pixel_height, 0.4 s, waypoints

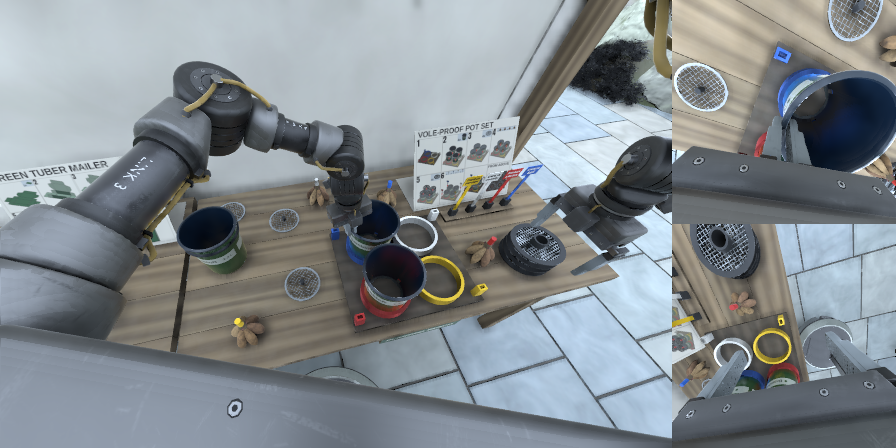R 464 435 274, 0 100 0, 21 0 -98, 110. L 44 585 418, 9 99 4, 91 -10 41, 8. Base. Camera 750, 0 80 60, 100 0 0

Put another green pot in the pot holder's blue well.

R557243315 L350229165500500500516
